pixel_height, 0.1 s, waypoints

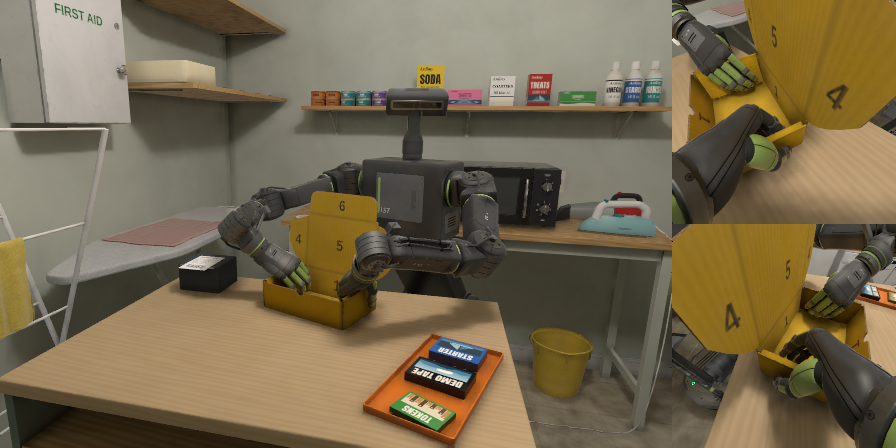R -106 413 1142, 23 87 43, 88 0 -47, 34, tips 15 32 124, 21 79 126, 4 82 125, -13 83 121, -27 78 109. L 85 417 1019, 39 86 32, 74 -9 -66, 4, tips 14 -42 122, 20 -62 125, 4 -61 124, -12 -60 121, -28 -59 109. Base. Camera 445, 0 21 98, 100 -1 0

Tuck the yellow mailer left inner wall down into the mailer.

R293282031500500500466t503527488i499483496m500491498r501495500l500498500 L369302027500500500496t501473485i500517493m500505499r500502500l500500500 B500500500
